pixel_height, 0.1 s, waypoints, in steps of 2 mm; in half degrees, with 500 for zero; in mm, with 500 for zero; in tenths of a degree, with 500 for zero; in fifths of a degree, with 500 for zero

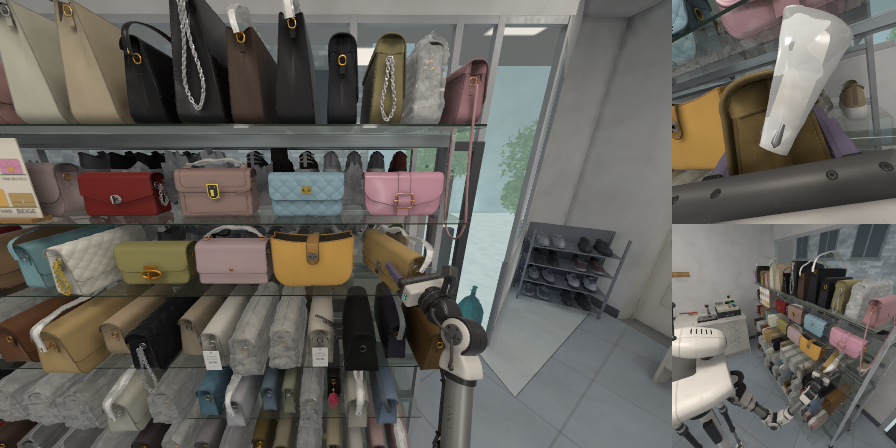R 182 293 564, -30 -21 93, 95 0 31, 65. Base. Head 0 17. Camera 1498, 0 30 96, 100 0 0

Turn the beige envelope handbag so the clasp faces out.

R409272604498500500490 B500500500 E504500
